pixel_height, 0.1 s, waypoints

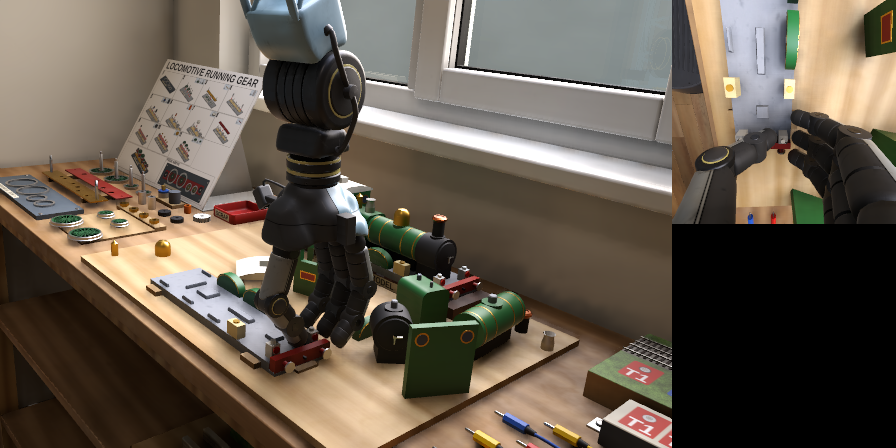R -5 350 702, 4 100 2, 76 -5 65, 19, tips 0 -22 175, 30 17 177, 0 21 179, -30 17 177. Camera 397, 2 30 95, 100 -7 0

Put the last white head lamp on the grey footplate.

R315295079501513501515t500491501i500510501m500507500r500510501
